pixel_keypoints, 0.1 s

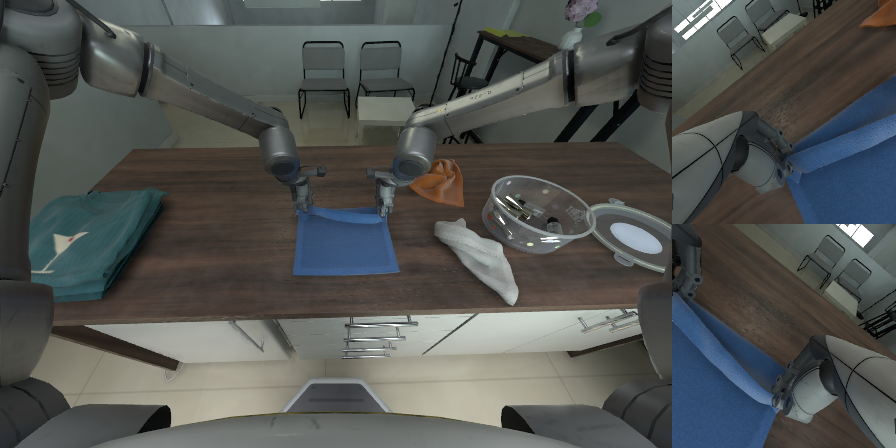R 135 -40 666, -1 81 58, -6 -58 81, 0, tips 16 36 134, 24 50 134, 8 52 135, -11 51 131. L -96 -46 679, 3 81 58, 0 58 -81, 0, tips 19 -49 130, 30 -61 135, 7 -62 135, -11 -58 131. Base. Head 0 49. Camera 1379, 0 -66 -75

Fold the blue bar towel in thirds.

R549427512545486508543481508t505540480i494479489m497487493r500500500 L463424510467482507468476507t503471484i491521491m499512495r500500500 B500500500 E500500
